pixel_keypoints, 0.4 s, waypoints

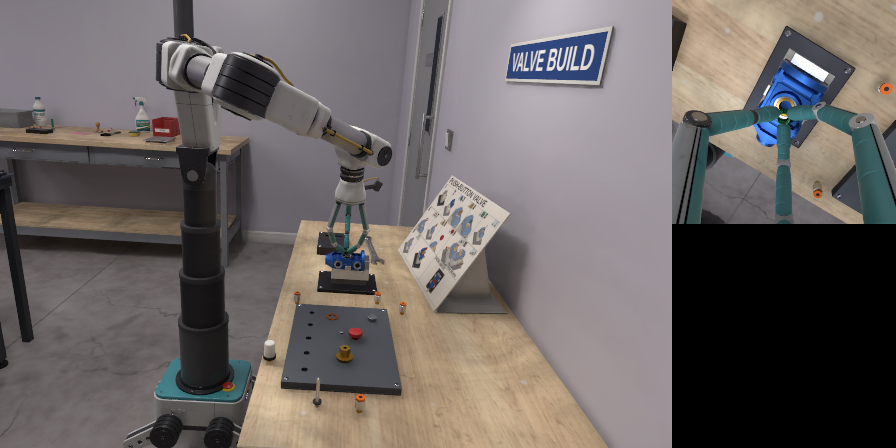R 28 65 1244, -5 88 47, -3 47 -88, 10, tips 0 -12 199, 9 5 199, -10 5 199. Base. Camera 1431, 6 -95 -31

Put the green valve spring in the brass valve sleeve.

R513479505510535501510541508t500507497i490494495m510495496 B500500500
